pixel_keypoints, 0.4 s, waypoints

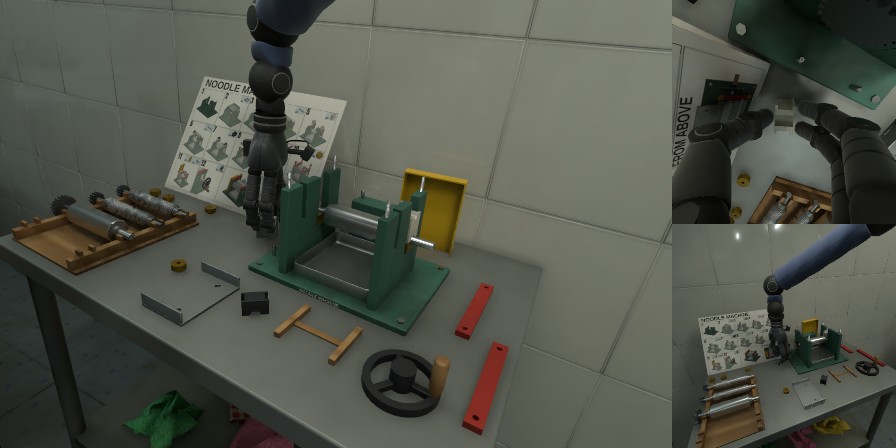R -138 -14 838, -9 91 41, -16 40 -90, 29, tips 0 -25 176, 15 27 177, -15 26 178. Camera 1193, 8 -91 -42

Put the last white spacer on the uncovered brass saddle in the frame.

R433404500434484493429494508t500507501i500492501m500491501
